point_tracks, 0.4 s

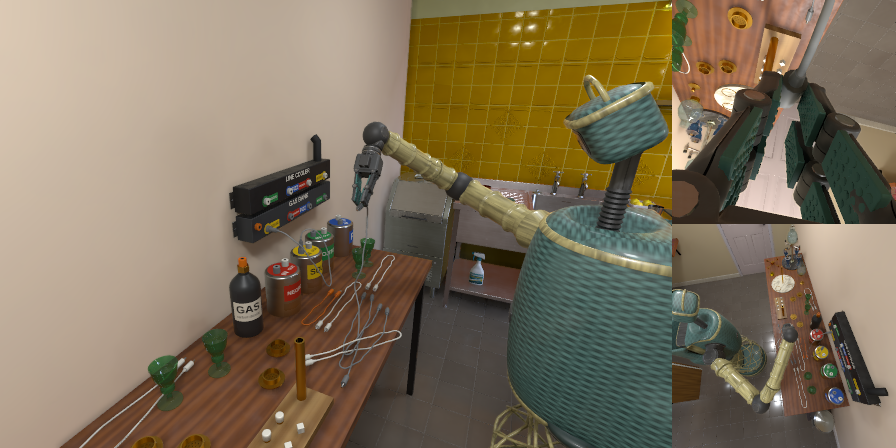R 78 -80 1136, -23 94 -25, 91 12 -40, 15. Base. Camera 804, 1 -94 -35
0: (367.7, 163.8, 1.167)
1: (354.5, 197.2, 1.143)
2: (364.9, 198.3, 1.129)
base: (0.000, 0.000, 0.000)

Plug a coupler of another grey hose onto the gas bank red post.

0: (374.3, 125.8, 1.149)
1: (359.9, 159.6, 1.138)
2: (365.3, 160.2, 1.126)
